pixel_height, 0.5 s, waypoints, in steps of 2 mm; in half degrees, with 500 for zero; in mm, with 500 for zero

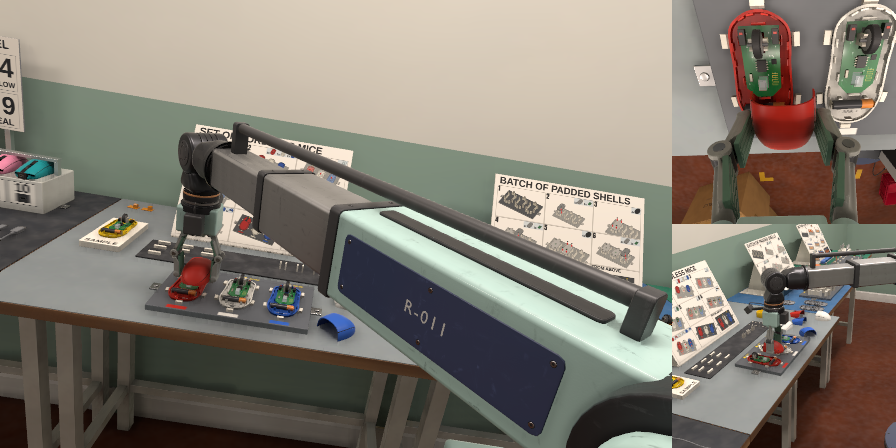R -200 410 790, 1 100 0, 100 -1 -2, 55. Camera 1275, 5 33 94, 99 -16 0

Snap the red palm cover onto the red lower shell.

R185271429500500501492
